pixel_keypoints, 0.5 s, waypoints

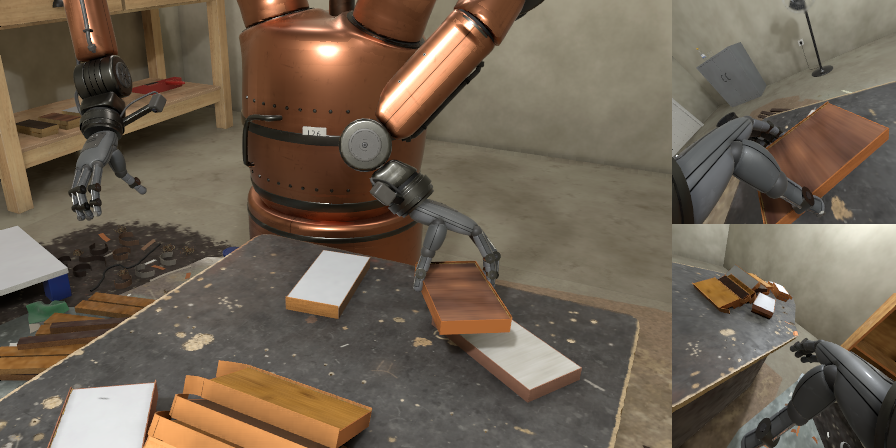R -325 -30 949, 34 92 21, -25 30 -92, 81, tips 13 -24 96, 17 102 96, 3 103 97, -10 103 94. L 161 75 815, 9 100 3, -100 9 2, 79, tips 13 15 101, 17 -77 106, 3 -76 106, -10 -75 103. Camera 490, 0 -91 -42

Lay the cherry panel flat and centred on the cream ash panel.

R252357500t500499499i500500500m500500500r500500500 L650450482643599473694571513t497466503i500530495m501522496r500507500
